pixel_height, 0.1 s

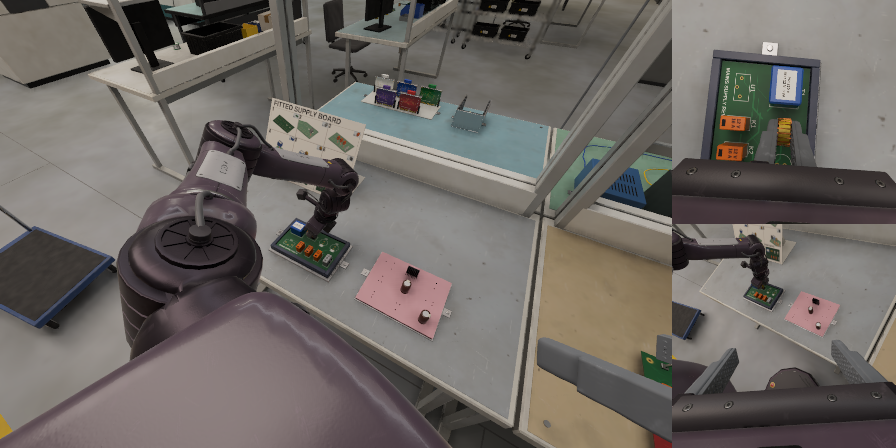R 209 210 57, -23 74 64, 97 22 9, 110. L -82 688 571, -37 90 22, 51 0 86, 14. Base. Camera 742, 0 75 66, 100 0 0

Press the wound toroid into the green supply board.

R623355532500500500500 L311231052500500500487 B500500500
